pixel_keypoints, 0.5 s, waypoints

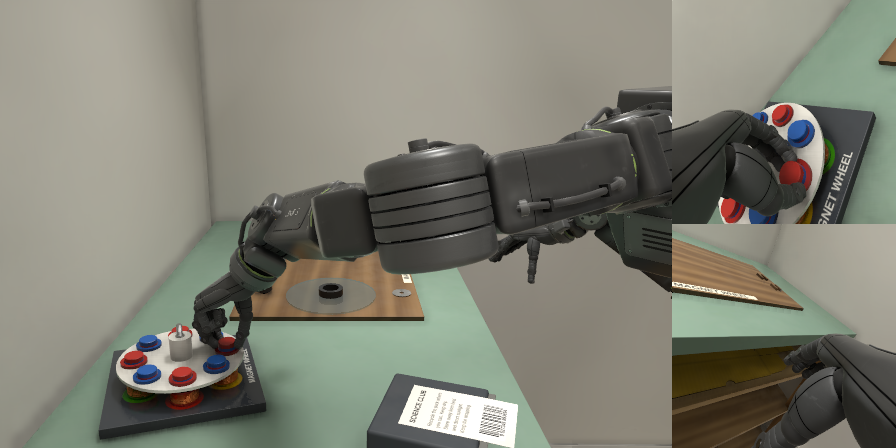R 373 93 1187, -35 91 23, -58 -40 71, 81, tips 13 -10 103, 18 89 104, 3 90 105, -11 90 102, -24 88 86. L -153 163 787, 1 96 29, 96 7 -27, 19, tips 13 -23 104, 20 -54 105, 5 -55 105, -8 -36 47, -18 -35 43. Base. Camera 430, -1 -96 -27

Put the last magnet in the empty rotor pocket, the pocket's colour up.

R698487500 L384552500406675498375669502t500508500i500492500m500492500r500501500l501501501 B500500500
